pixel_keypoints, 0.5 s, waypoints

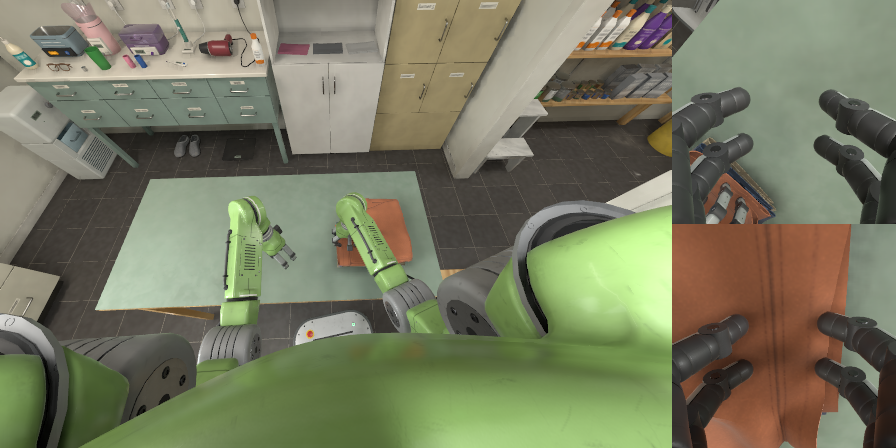R 45 65 891, -1 45 89, -100 2 -2, 46, tips 18 -31 147, 18 30 146, -18 31 146, -18 -32 147. L -187 112 775, 15 55 82, -77 -46 45, 46, tips 18 31 147, 18 -31 147, -18 -31 147, -18 31 147. Base. Head -12 63. Camera 872, 0 -46 -89

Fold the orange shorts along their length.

R512503503520522502501524502t500501500i500502501m500502501r500502501 L432520502438537504453554498t500500499i500500500m500499500r500500500 B500500500
